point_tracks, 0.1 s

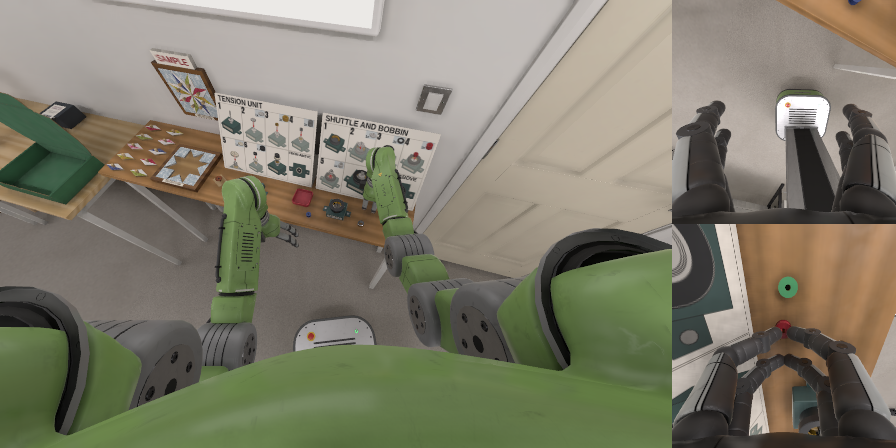R 137 -74 905, 0 47 88, -28 85 -45, 4, tips 18 -9 145, 18 11 146, -18 6 146, -18 -7 146. L -203 56 719, 0 47 88, 99 -9 5, 126, tips 18 74 147, 18 -74 147, -18 -74 147, -18 74 147. Camera 1644, 0 -47 -88
0: (373.3, 186.4, 0.800)
1: (369.5, 202.3, 0.911)
2: (368.3, 207.2, 0.900)
3: (0.018, -0.009, 0.145)
4: (0.018, 0.011, 0.146)
5: (-0.018, 0.006, 0.146)
6: (-0.018, -0.007, 0.146)
10: (260.8, 222.8, 0.613)
11: (294.6, 238.2, 0.723)
12: (248.7, 242.6, 0.716)
13: (0.018, 0.074, 0.147)
14: (0.018, -0.074, 0.147)
15: (-0.018, -0.074, 0.147)
16: (-0.018, 0.074, 0.147)

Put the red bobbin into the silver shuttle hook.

0: (374.0, 182.0, 0.778)
1: (369.9, 199.3, 0.888)
2: (368.8, 203.3, 0.879)
3: (0.018, -0.008, 0.145)
4: (0.018, 0.008, 0.144)
5: (-0.018, 0.001, 0.143)
6: (-0.018, -0.001, 0.144)
10: (260.8, 222.9, 0.613)
11: (294.6, 238.3, 0.723)
12: (248.7, 242.6, 0.716)
